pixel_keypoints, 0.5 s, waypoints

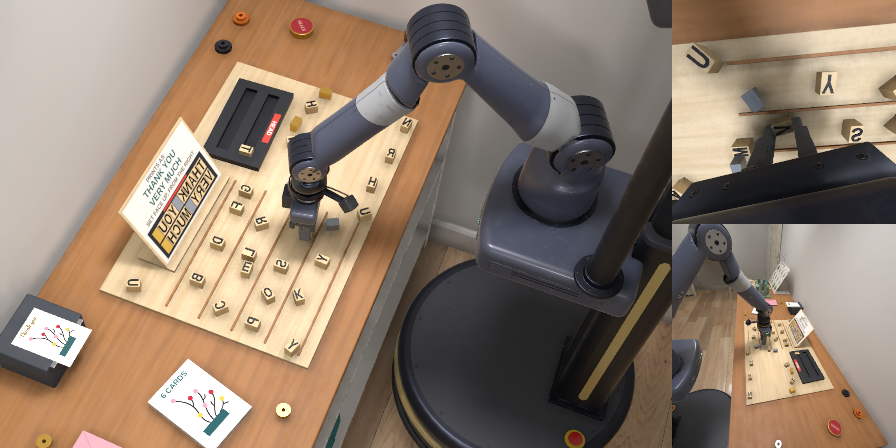R -57 6 1889, -4 55 84, -16 82 -55, 28. Base. Camera 1617, 4 -55 -84

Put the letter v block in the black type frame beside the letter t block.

R471443493472486492468509495 B500500500
